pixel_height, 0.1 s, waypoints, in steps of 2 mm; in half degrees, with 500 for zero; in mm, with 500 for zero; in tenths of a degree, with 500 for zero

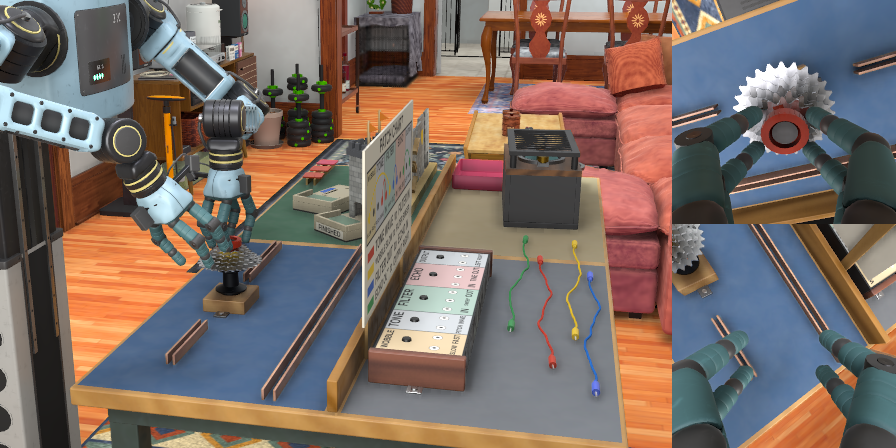R -214 473 1425, 48 85 24, 68 -18 -71, 61, tips 19 -39 131, 19 39 131, -19 39 131, -19 -38 131. L -198 532 1676, 0 100 0, 50 0 86, 37, tips 19 26 131, 19 -26 131, -19 -26 131, -19 26 131. Base. Camera 1482, 0 29 96, 100 1 0

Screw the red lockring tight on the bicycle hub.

R199250504500501501501t500499500i500500500m500499500r500499500 L228237475500500500493t500495500i500505500m500505500r500495500 B500500500
